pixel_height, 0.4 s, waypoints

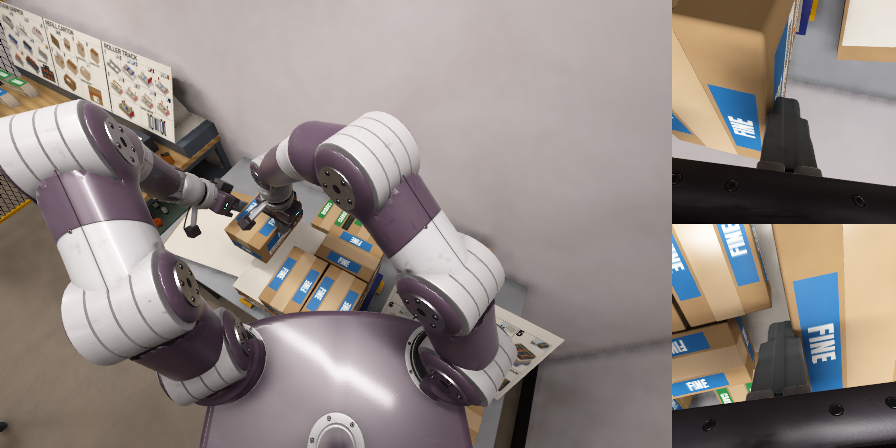R -134 606 367, -6 100 4, -86 -7 51, 0. L -250 607 431, 38 86 36, -81 11 58, 0. Base. Head 0 58. Camera 996, 0 85 53, 100 0 0

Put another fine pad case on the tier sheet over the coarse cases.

R262244384500500501500 L226225377497500497500 B500500500 E499500
